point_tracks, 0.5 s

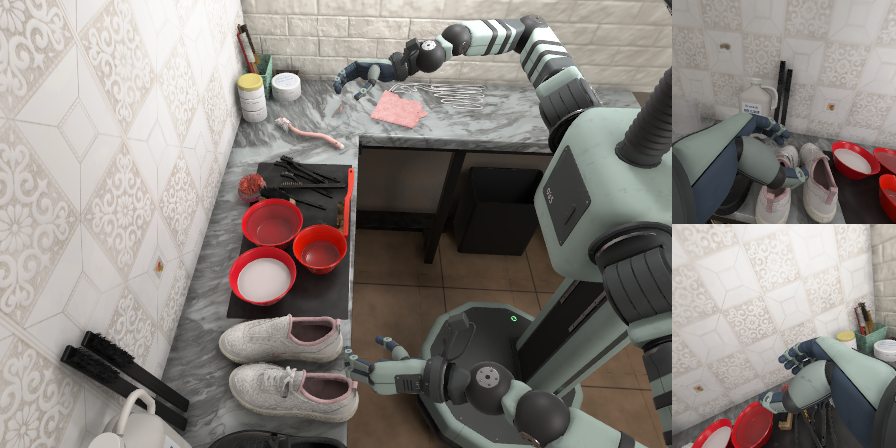R 28 -303 1004, -62 76 -19, -76 -52 39, 47, tips 13 11 105, 18 71 106, 3 71 105, -10 72 102. L 50 203 726, -44 -23 87, 89 -28 37, 46, tips 13 -12 105, 20 -70 106, 5 -70 105, -8 -34 55. Camera 1684, 0 -62 -78
0: (378.9, 52.9, 1.027)
1: (358.9, 95.3, 0.990)
2: (336.0, 83.6, 1.017)
3: (0.013, 0.011, 0.105)
4: (0.018, 0.071, 0.106)
5: (0.003, 0.071, 0.105)
6: (-0.010, 0.072, 0.102)
10: (407.5, 387.2, 0.622)
11: (382.2, 339.0, 0.738)
12: (347.8, 354.5, 0.714)
13: (0.013, -0.012, 0.105)
14: (0.020, -0.070, 0.106)
15: (0.005, -0.070, 0.105)
16: (-0.008, -0.034, 0.055)

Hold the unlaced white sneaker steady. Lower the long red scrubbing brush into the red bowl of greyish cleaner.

0: (372.5, 68.1, 1.109)
1: (366.0, 118.7, 1.124)
2: (340.1, 107.4, 1.128)
3: (0.012, 0.007, 0.104)
5: (0.003, 0.072, 0.105)
10: (388.1, 328.8, 0.678)
11: (368.7, 324.6, 0.800)
12: (333.1, 329.1, 0.768)
13: (0.012, -0.007, 0.104)
14: (0.020, -0.072, 0.105)
15: (0.005, -0.072, 0.105)
